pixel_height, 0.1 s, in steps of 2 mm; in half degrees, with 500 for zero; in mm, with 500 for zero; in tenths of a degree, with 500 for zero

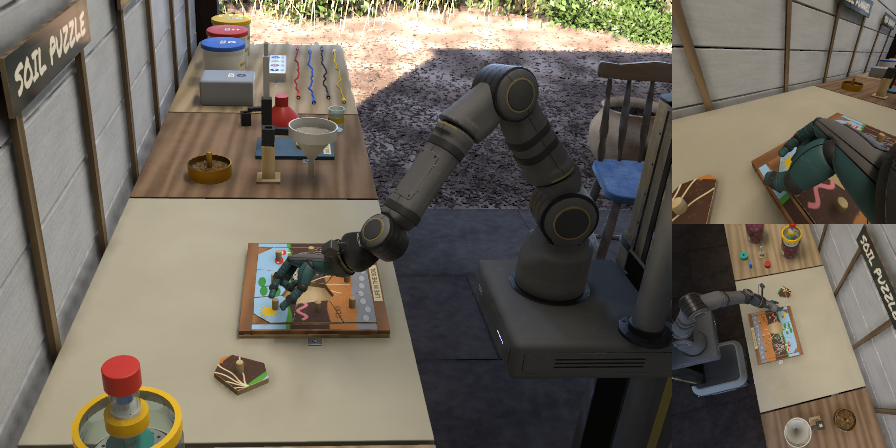R -75 704 1070, -56 74 -38, -56 0 83, 15, tips 13 20 105, 12 59 105, 5 36 62. Base. Camera 1630, 1 46 89, 100 -3 0

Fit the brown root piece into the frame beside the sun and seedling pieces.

R262305462501440499501t500500500i500500500m500500500 B500500500
